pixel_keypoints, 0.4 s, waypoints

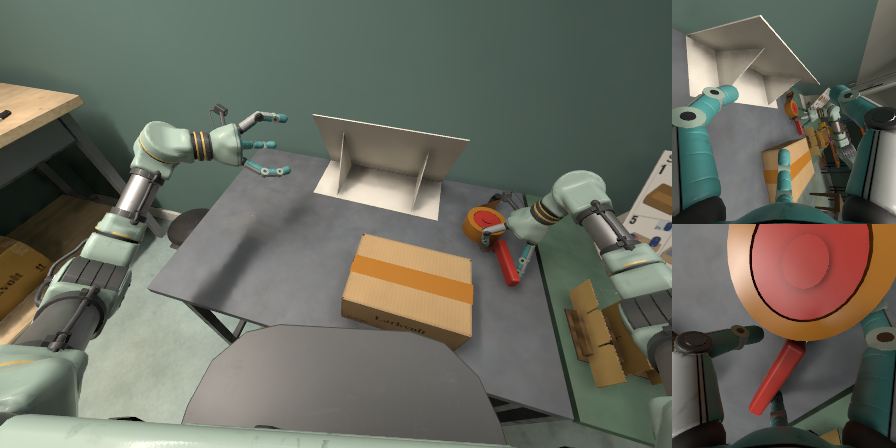R 450 65 739, -22 56 80, 96 27 7, 129, tips 0 -33 139, 80 38 143, -89 38 140. L -136 -188 630, 88 -15 46, 23 -70 -68, 112, tips 0 64 147, 55 -32 146, -55 -32 147. Base. Head 3 50. Camera 637, 0 -64 -77

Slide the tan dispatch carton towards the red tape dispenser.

R692497500635522500680542500t500502499i499498501m500500500 L389383500445343504440414496t500500500i499500500m500500500 B500500500
